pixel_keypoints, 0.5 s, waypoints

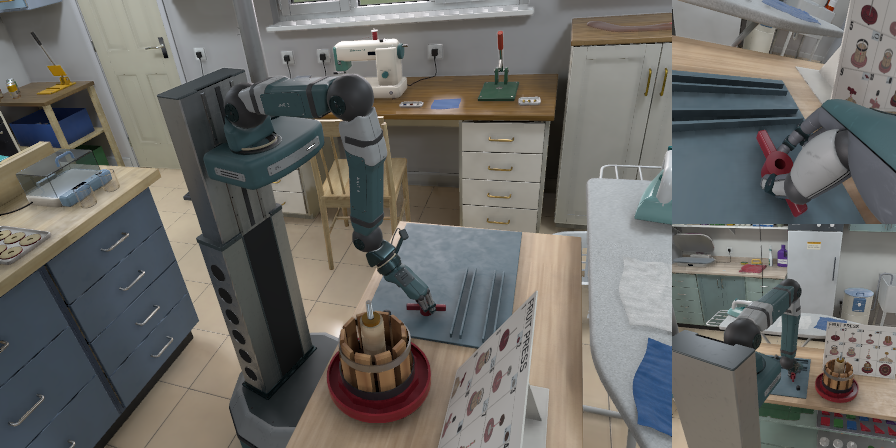R 231 209 1297, 43 67 61, 46 42 -78, 14, tips 15 26 124, 16 67 125, 7 44 68. Base. Camera 1699, -14 -84 -53

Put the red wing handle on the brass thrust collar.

R569562463584604461588610469t500507499i500493498m500500497 B500500500
